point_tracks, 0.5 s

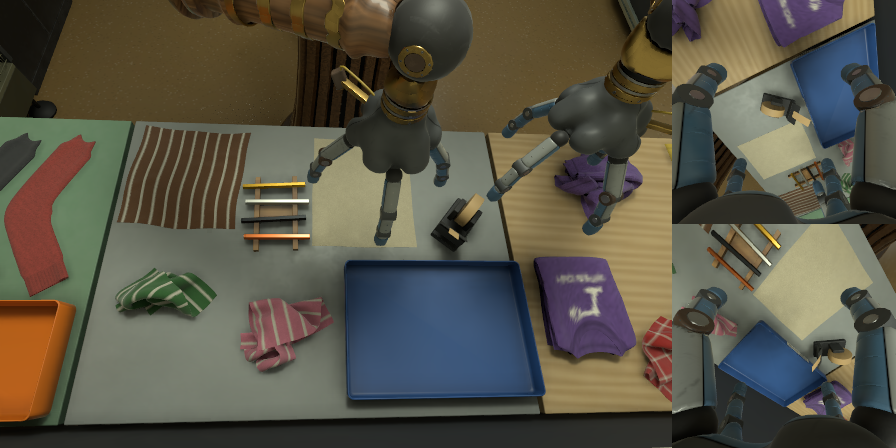R 72 -80 614, -7 37 93, 100 2 7, 195, tips 0 -110 179, 109 0 179, 0 109 179, -109 0 179. L 368 -86 621, -5 50 87, 38 81 -44, 195, tips 0 110 179, 110 0 179, 0 -110 179, -110 0 179. Base. Camera 800, 7 -37 -93
0: (392.1, 134.4, 0.503)
1: (314.1, 174.5, 0.607)
2: (438.4, 178.2, 0.621)
3: (0.000, -0.110, 0.179)
4: (0.109, 0.000, 0.179)
5: (0.000, 0.109, 0.179)
6: (-0.109, 0.000, 0.179)
10: (593.8, 122.3, 0.517)
11: (590.4, 223.9, 0.573)
12: (509.8, 130.4, 0.668)
13: (0.000, 0.110, 0.179)
14: (0.110, 0.000, 0.179)
15: (0.000, -0.110, 0.179)
16: (-0.110, 0.000, 0.179)
base: (0.000, 0.000, 0.000)

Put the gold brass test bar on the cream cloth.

0: (392.2, 134.3, 0.502)
1: (314.1, 174.4, 0.606)
2: (438.4, 178.1, 0.621)
10: (575.2, 113.2, 0.553)
11: (553.8, 212.0, 0.609)
12: (514.5, 117.3, 0.708)
